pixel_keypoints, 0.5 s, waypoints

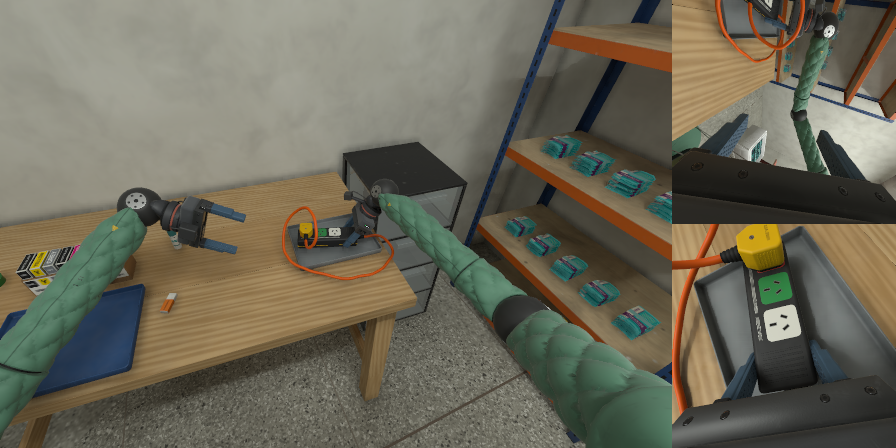R 35 42 1060, -55 66 51, -6 -64 77, 66. L -237 24 730, 93 29 23, 37 -73 -57, 96. Camera 741, 0 -76 -64

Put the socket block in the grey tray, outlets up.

R530482500510534492508502508 L347491500
